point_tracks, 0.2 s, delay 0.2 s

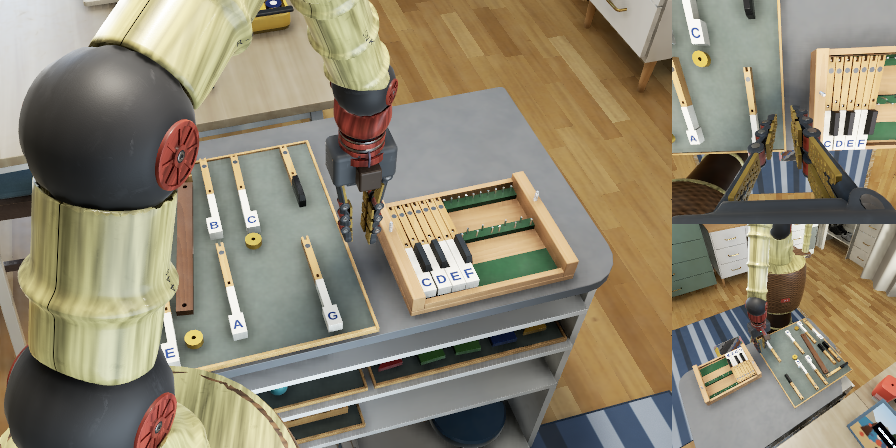R 34 5 1228, -1 66 75, 96 -20 19, 21. Base. Camera 1754, 1 -66 -75
0: (359.3, 170.6, 1.138)
1: (344.3, 229.1, 1.224)
2: (369.8, 223.7, 1.231)
base: (0.000, 0.000, 0.000)

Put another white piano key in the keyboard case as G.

0: (312.5, 188.0, 1.157)
1: (302.1, 244.1, 1.243)
2: (325.1, 239.4, 1.250)
